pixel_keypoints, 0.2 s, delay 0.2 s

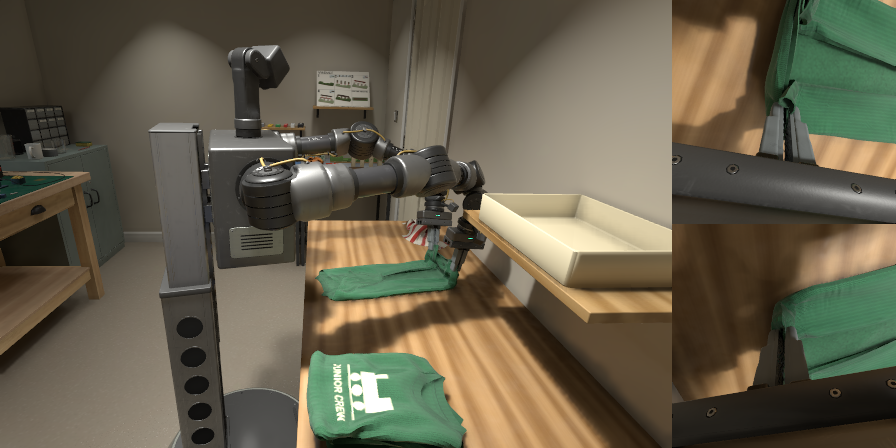R 365 130 1122, -17 92 36, -96 -7 -27, 4. L 330 78 1254, -5 100 -4, -96 -6 -27, 4. Base. Camera 566, 2 -94 -34

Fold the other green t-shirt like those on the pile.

R627507494617560494613560496 L594478496591530497594531495 B423500500
